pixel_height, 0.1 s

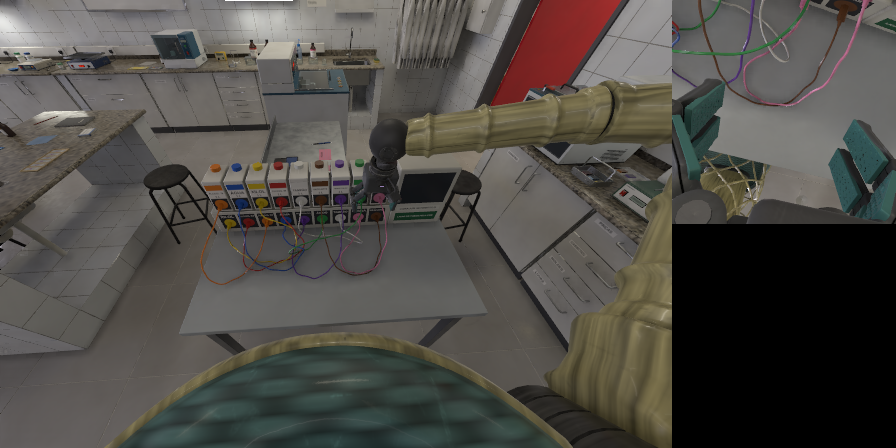R 110 458 500, -2 98 21, 100 0 6, 100. Camera 777, 0 74 67, 100 0 0

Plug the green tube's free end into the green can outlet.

done
